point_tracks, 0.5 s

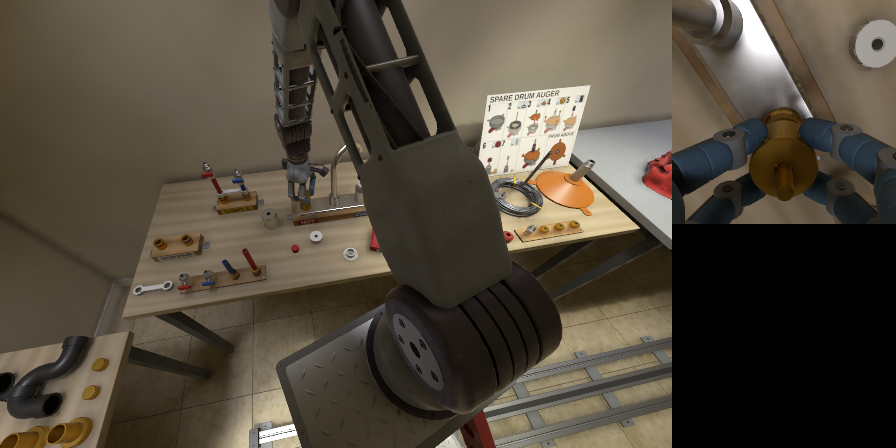R -106 -96 835, 1 60 80, -30 77 -57, 18, tips 19 -17 145, 18 17 145, -18 16 146, -18 -17 145. Base. Head -28 54. Camera 721, 0 -59 -81
0: (298.5, 165.7, 0.738)
1: (305.1, 190.0, 0.845)
2: (300.8, 198.1, 0.824)
3: (0.019, -0.017, 0.145)
4: (0.018, 0.017, 0.145)
5: (-0.018, 0.016, 0.146)
6: (-0.018, -0.017, 0.145)
base: (0.000, 0.000, 0.000)
head: (-0.481, 0.936)

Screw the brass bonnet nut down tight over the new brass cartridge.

0: (298.9, 168.6, 0.748)
1: (304.6, 193.9, 0.850)
2: (302.0, 198.8, 0.837)
3: (0.018, -0.004, 0.140)
4: (0.019, -0.002, 0.138)
5: (-0.017, -0.003, 0.138)
6: (-0.017, 0.003, 0.137)
head: (-0.483, 0.936)
